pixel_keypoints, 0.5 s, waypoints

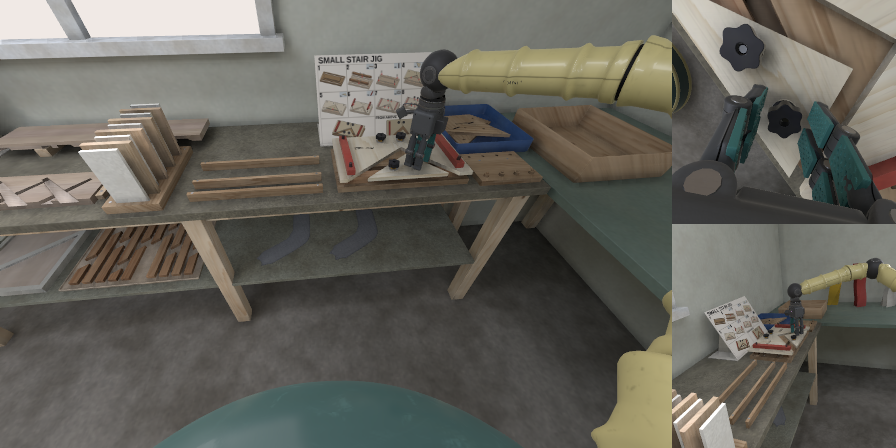R 242 -195 789, 0 70 71, 62 -56 55, 44. Base. Head -2 45. Camera 493, 0 -71 -71

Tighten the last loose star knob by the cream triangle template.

R590341502586408496575393505 B500500500
